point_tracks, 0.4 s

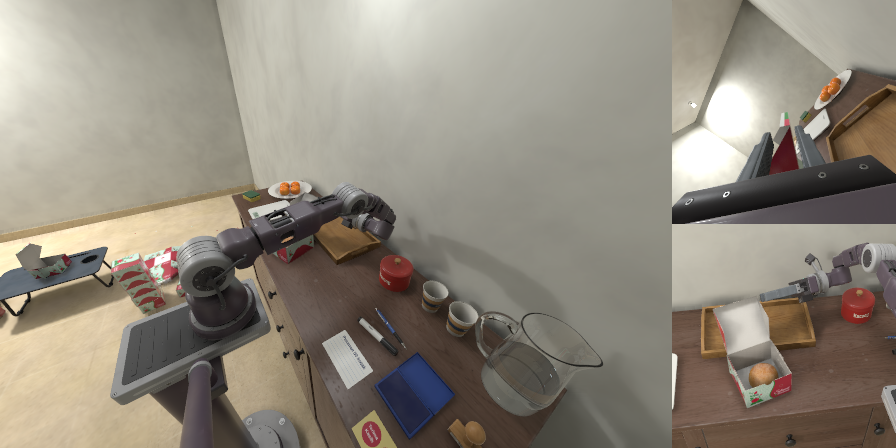R -29 -76 893, -74 -39 55, 51 22 83, 35. Camera 607, 0 -84 -54
0: (351.2, 215.1, 0.826)
1: (324.0, 201.8, 0.870)
2: (331.4, 205.9, 0.915)

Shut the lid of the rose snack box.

0: (342.5, 210.8, 0.854)
1: (316.6, 198.1, 0.897)
2: (323.9, 202.4, 0.943)
